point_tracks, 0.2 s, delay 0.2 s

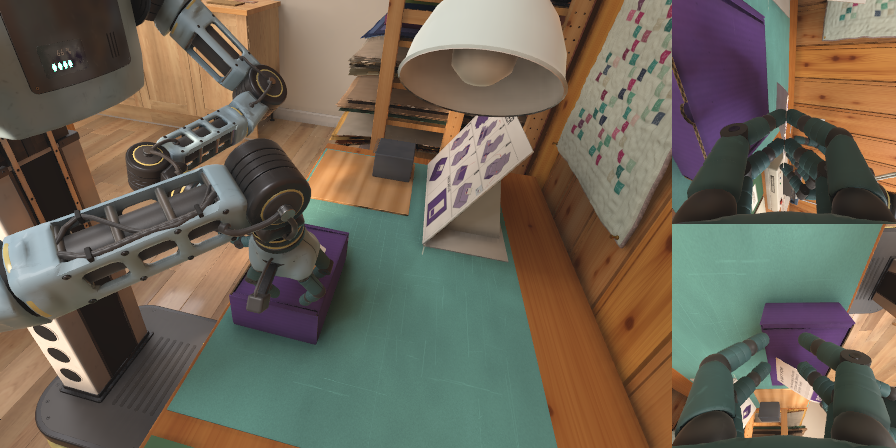R -63 86 546, 2 56 82, -97 -19 16, 29, tips 19 -23 131, 19 23 131, -19 23 131, -19 -23 131. L -112 11 633, 89 46 6, 40 -69 -61, 0, tips 19 8 130, 19 -3 130, -19 -5 130, -19 6 130. Base. Camera 1246, 7 -80 -59
0: (280.5, 238.4, 0.447)
1: (308.3, 286.0, 0.542)
2: (275.9, 278.6, 0.550)
3: (0.019, -0.023, 0.131)
4: (0.019, 0.023, 0.131)
5: (-0.019, 0.023, 0.131)
6: (-0.019, -0.023, 0.131)
10: (203.6, 196.6, 0.626)
11: (269.9, 225.6, 0.626)
12: (266.5, 233.7, 0.639)
13: (0.019, 0.008, 0.130)
14: (0.019, -0.003, 0.130)
15: (-0.019, -0.005, 0.130)
16: (-0.019, 0.006, 0.130)
base: (0.000, 0.000, 0.000)

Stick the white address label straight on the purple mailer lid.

0: (280.3, 238.6, 0.447)
1: (308.2, 286.2, 0.542)
2: (275.8, 278.7, 0.550)
10: (204.8, 196.3, 0.627)
11: (270.9, 225.3, 0.628)
12: (267.5, 233.3, 0.640)
13: (0.019, -0.002, 0.125)
14: (0.019, 0.012, 0.122)
15: (-0.019, 0.010, 0.122)
16: (-0.019, -0.011, 0.121)
